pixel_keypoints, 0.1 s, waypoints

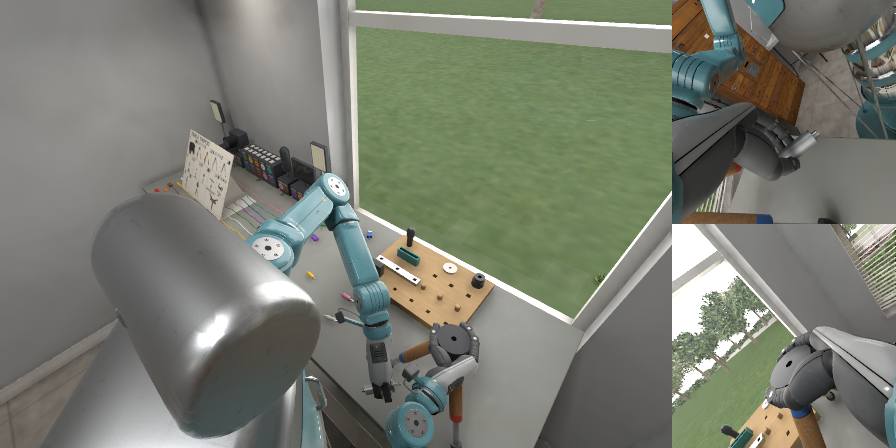R 247 229 680, 9 -58 81, 100 3 -9, 35, tips 16 21 123, 24 74 124, 7 68 124. L 112 387 745, 22 79 57, -3 -58 81, 18, tips 15 -29 124, 24 -62 125, 6 -62 125. Base. Camera 863, -6 -76 -65

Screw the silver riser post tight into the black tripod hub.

R625738500603655499622657501t499518497i499488499m499491496 L532687509545724489547738504t503473489i498513495m500514494 B500500500
